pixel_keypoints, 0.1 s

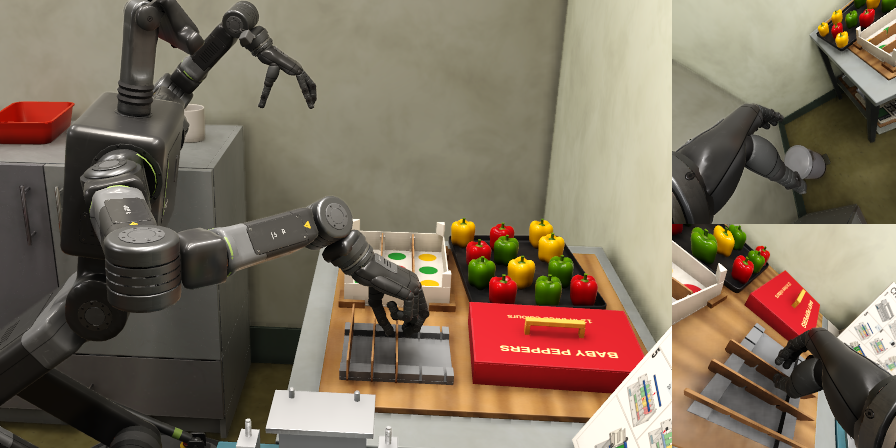R 101 167 1337, 8 93 37, 100 -7 -6, 13, tips 15 32 124, 24 60 126, 7 61 125, -10 41 66, -21 39 59. L -118 -289 1977, -1 93 37, -100 0 -4, 96, tips 15 12 123, 21 -106 124, 4 -106 125, -13 -107 122, -28 -104 102. Base. Camera 1517, 1 -93 -37

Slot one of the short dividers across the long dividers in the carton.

R556563504552663504569662504t500502500i500494500m500495500r500500500l500499499 L449244500426319500474319500 B500500500
